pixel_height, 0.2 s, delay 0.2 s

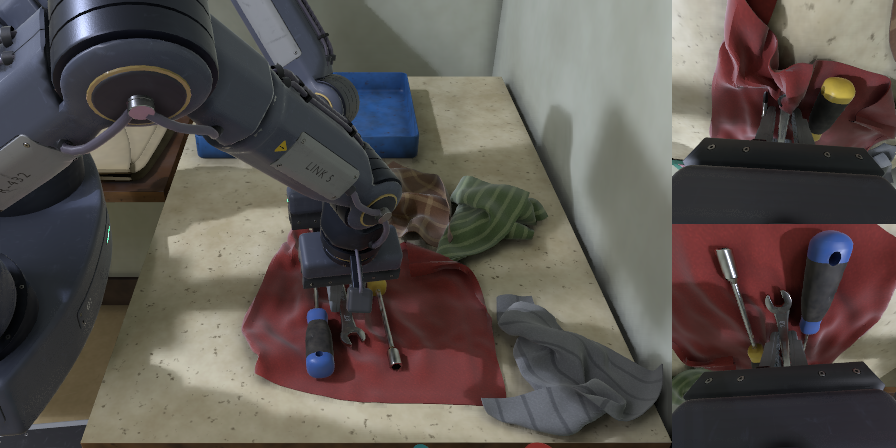R 11 586 643, -5 96 29, -99 0 -17, 13. L 0 595 707, 5 96 -29, 99 0 16, 23. Base. Camera 611, 0 59 81, 100 0 0

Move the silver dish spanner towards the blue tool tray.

R343299026500500500490 L336273018500500501499
